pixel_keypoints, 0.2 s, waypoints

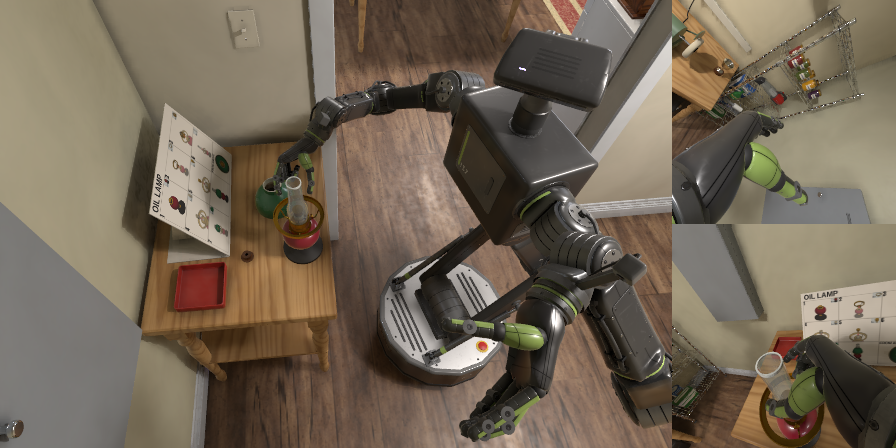R -109 -89 1152, 4 99 12, -100 4 0, 43, tips 15 7 124, 15 86 125, 6 43 74, -10 41 65, -21 39 60. L 146 174 501, -98 16 -12, -18 -97 18, 96, tips 15 12 123, 21 -106 124, 4 -106 125, -13 -107 122, -28 -104 102. Base. Camera 1195, -2 -55 -84

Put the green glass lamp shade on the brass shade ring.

R453367503465435503445437503t500500500i500500500m500500499r500499500l501501500 L722695500 B500500500
